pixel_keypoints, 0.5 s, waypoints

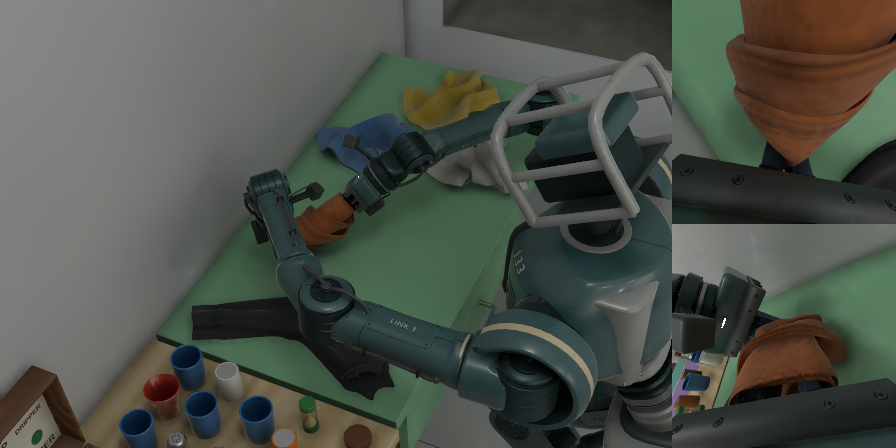R -26 -5 1933, -78 59 21, 8 -23 97, 24. L -96 52 1957, 9 53 84, 33 78 -53, 5. Base. Camera 2174, -8 -72 -68

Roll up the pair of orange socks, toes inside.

R533439501482501504483495498 L439489500450550499446530501
